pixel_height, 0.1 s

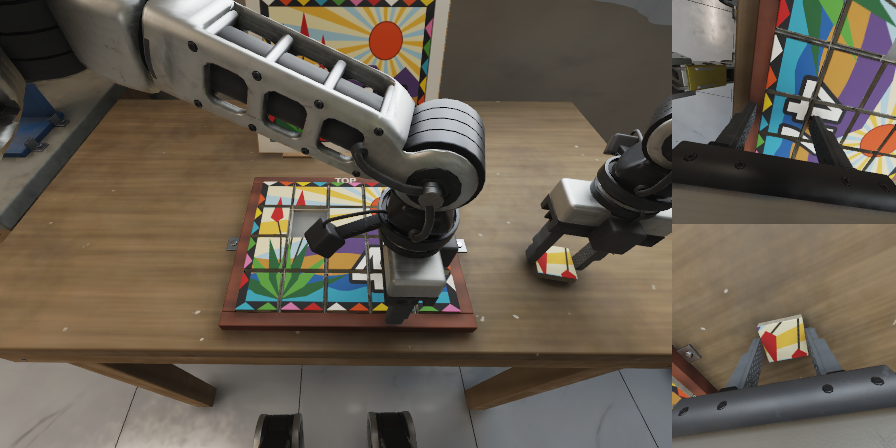R 311 366 221, 0 100 -1, 98 0 -20, 51. L 70 350 167, -1 100 0, 2 0 100, 66. Base. Head -1 53. Camera 386, 0 80 61, 100 0 0

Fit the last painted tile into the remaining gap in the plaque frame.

R557254023500500500495 L391285039
